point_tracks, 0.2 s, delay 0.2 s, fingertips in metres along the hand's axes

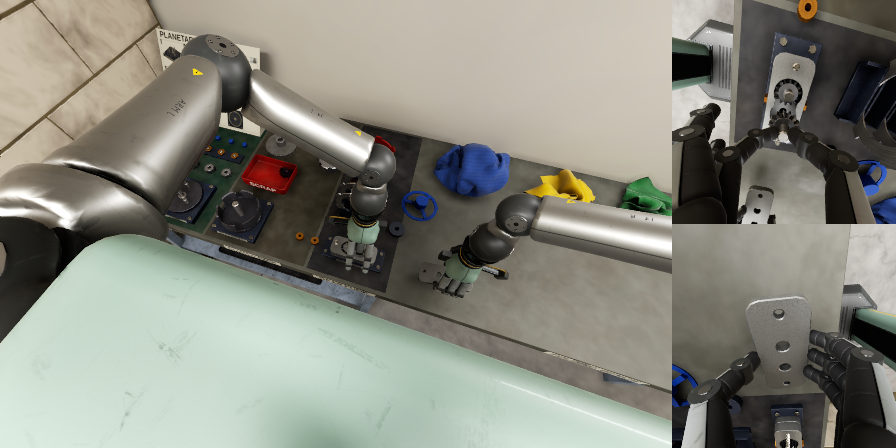R 304 141 718, 0 46 89, -31 85 -43, 53, tips 0 -36 145, 23 34 146, 0 35 147, -23 30 146. L 70 53 736, 1 46 89, 18 -87 45, 8, tips 0 13 144, 23 -78 145, 0 -12 146, -23 -78 145. Base. Head 19 62. Camera 1637, 0 -47 -88
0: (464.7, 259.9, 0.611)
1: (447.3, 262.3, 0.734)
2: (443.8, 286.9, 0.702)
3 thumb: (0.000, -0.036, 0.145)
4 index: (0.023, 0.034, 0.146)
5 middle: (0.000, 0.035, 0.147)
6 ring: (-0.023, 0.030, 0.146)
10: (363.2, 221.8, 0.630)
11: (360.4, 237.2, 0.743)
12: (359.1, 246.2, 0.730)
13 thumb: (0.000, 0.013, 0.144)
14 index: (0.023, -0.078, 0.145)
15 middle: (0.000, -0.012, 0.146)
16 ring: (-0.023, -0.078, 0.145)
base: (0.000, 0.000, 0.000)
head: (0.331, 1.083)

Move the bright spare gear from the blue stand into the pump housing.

0: (464.8, 259.9, 0.611)
1: (447.0, 264.7, 0.730)
2: (444.3, 284.4, 0.705)
3 thumb: (0.000, -0.020, 0.141)
4 index: (0.023, 0.024, 0.144)
5 middle: (0.000, 0.023, 0.144)
6 ring: (-0.023, 0.028, 0.145)
10: (363.6, 222.1, 0.632)
11: (360.4, 238.9, 0.742)
12: (359.3, 245.3, 0.733)
13 thumb: (0.000, 0.000, 0.138)
14 index: (0.023, -0.077, 0.145)
15 middle: (0.000, 0.006, 0.137)
